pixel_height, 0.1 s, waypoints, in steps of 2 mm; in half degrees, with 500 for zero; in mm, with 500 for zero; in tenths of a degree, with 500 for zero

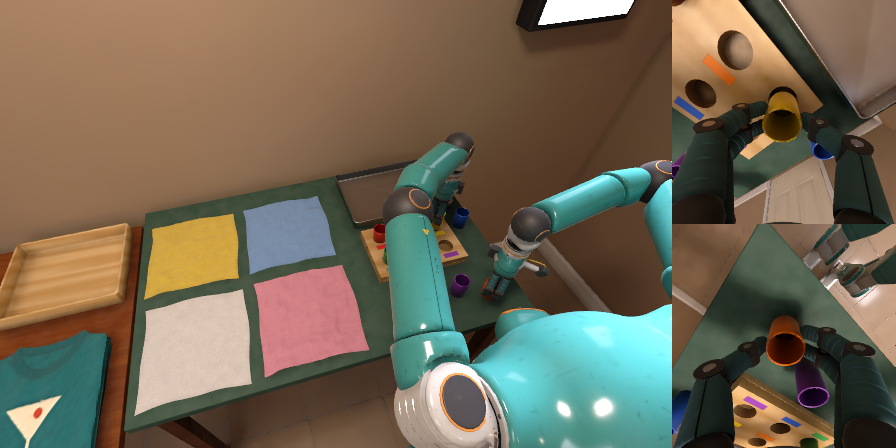R 393 787 481, 0 100 1, -49 1 -87, 33, tips 0 -25 145, 12 25 147, -12 24 146. L 287 755 698, 0 100 -1, 49 1 87, 32, tips 0 24 145, 12 -25 146, -12 -24 147. Base. Camera 1685, -1 75 66, 100 1 0

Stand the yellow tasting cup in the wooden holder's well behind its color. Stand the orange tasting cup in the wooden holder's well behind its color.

R493283450499499499486t500507498i500494499m500494498 L436213465501501500485t500490497i500506498m500507498 B500500500
